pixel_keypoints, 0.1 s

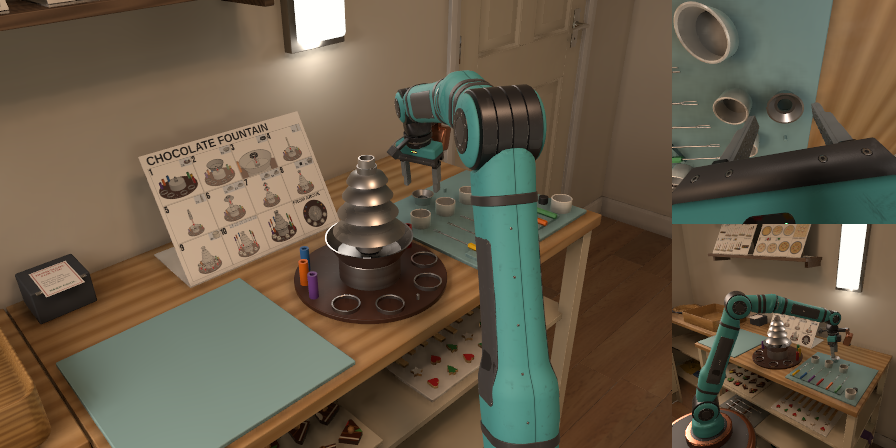R 222 -105 1571, 15 80 58, -79 -25 56, 75. Camera 729, -5 -88 -47

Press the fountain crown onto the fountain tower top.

R582381506601447506570436506
